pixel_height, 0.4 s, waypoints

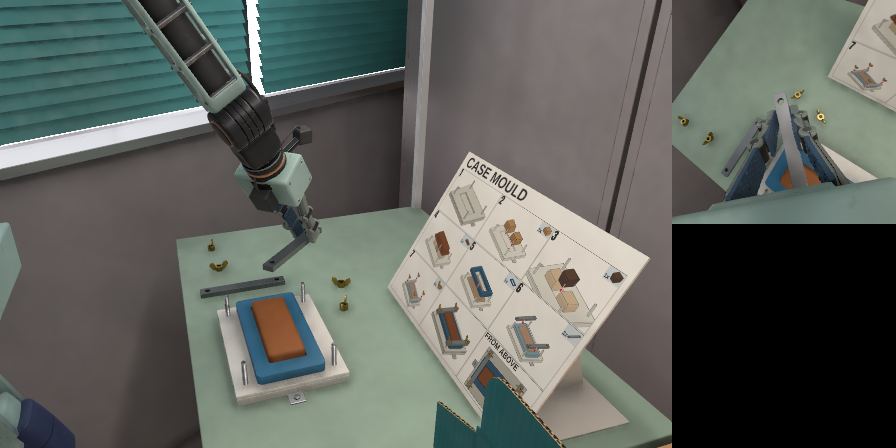R -60 417 871, 25 83 49, 89 0 -45, 19. Base. Camera 568, 0 42 91, 100 1 0

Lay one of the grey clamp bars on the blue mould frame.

R304273135500554500481 B500500500
